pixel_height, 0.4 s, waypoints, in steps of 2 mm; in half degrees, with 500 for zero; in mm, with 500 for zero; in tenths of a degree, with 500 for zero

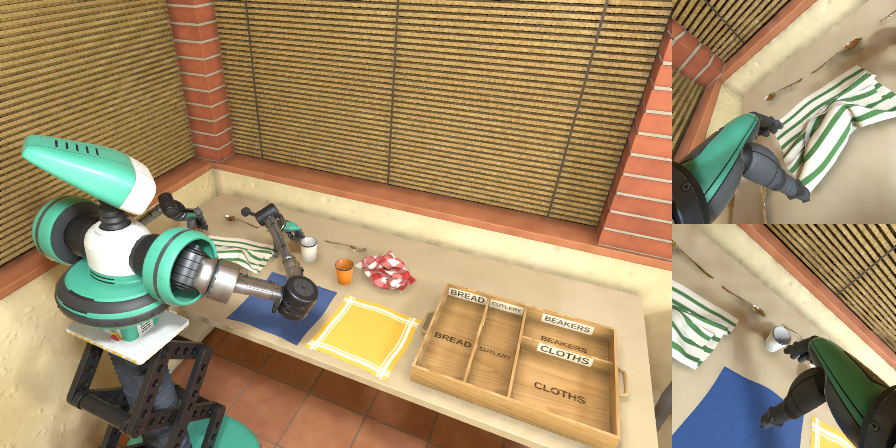R -192 949 1349, 0 100 1, 44 -1 90, 96, tips 15 -10 123, 21 104 125, 4 104 126, -13 105 122, -28 103 103. L -539 976 1461, 0 100 0, -27 0 -96, 96, tips 19 9 124, 21 -107 124, 4 -107 125, -13 -109 121, -29 -105 102. Base. Camera 1915, -1 54 84, 100 1 0

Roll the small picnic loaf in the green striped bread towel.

R284245483500500500499t500501500i500500500m500500500r500499500l500500500 L198236466500494500500t496502499i500502501m500502500r500504501l501502502 B500500500
